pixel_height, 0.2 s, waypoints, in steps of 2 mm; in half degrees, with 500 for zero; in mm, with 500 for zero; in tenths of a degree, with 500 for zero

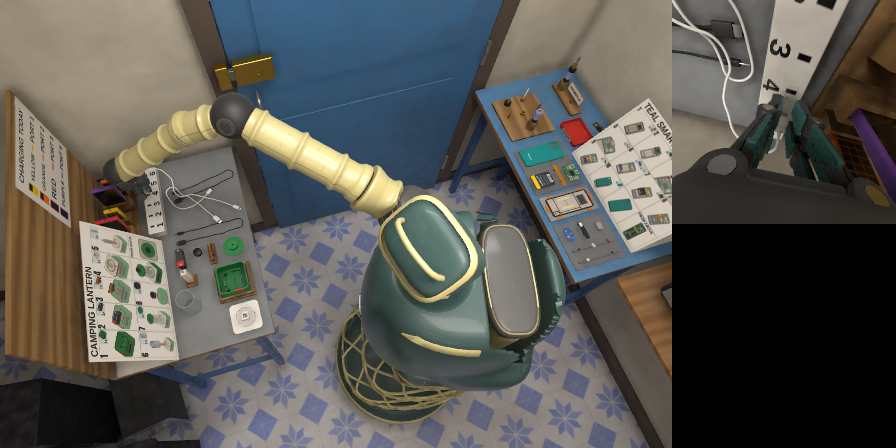R -699 1431 797, -9 94 32, -96 0 -28, 15. Base. Camera 2322, -1 91 41, 100 1 0

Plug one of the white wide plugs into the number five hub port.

R143185444500500500485 B500500500
